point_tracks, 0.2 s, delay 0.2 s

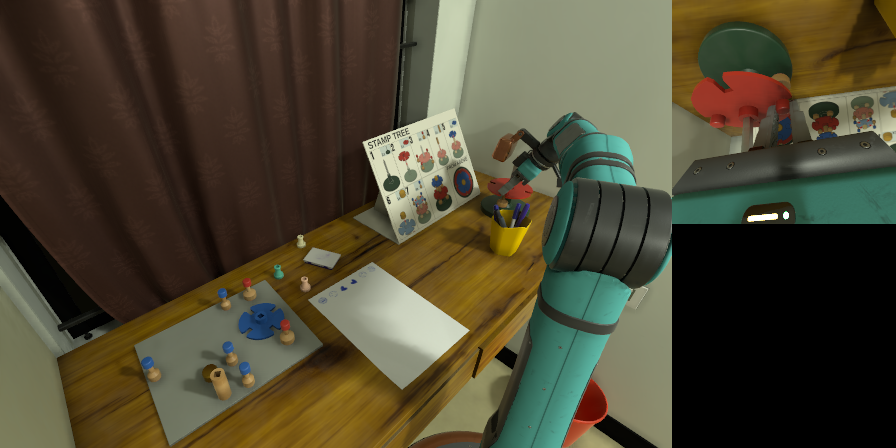R 501 -105 1046, -35 52 78, -67 44 -60, 17. Camera 617, -4 -83 -56
0: (536.9, 160.9, 0.953)
1: (506.9, 185.3, 1.057)
2: (502.1, 190.0, 1.035)

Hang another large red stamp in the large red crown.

0: (537.0, 161.1, 0.953)
1: (507.7, 184.4, 1.062)
2: (501.0, 191.1, 1.031)
